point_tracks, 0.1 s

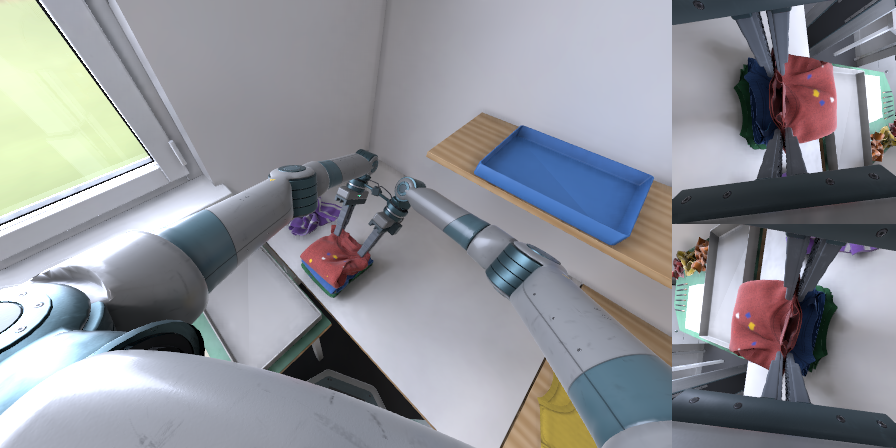R 92 95 830, -48 74 47, 60 -12 79, 6. L 11 28 884, -32 88 36, -59 11 -80, 7. Base. Head 18 52. Camera 1594, 0 -61 -79
0: (382.4, 225.0, 0.774)
1: (360.2, 251.9, 0.820)
2: (364.1, 250.3, 0.841)
10: (349.4, 200.5, 0.841)
11: (336.0, 231.3, 0.873)
12: (340.3, 230.2, 0.895)
base: (0.000, 0.000, 0.000)
head: (0.315, 0.909)

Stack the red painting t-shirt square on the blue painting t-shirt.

0: (382.4, 225.0, 0.774)
1: (360.3, 251.9, 0.820)
2: (364.0, 250.3, 0.840)
10: (349.4, 200.6, 0.840)
11: (335.9, 231.4, 0.872)
12: (340.2, 230.4, 0.893)
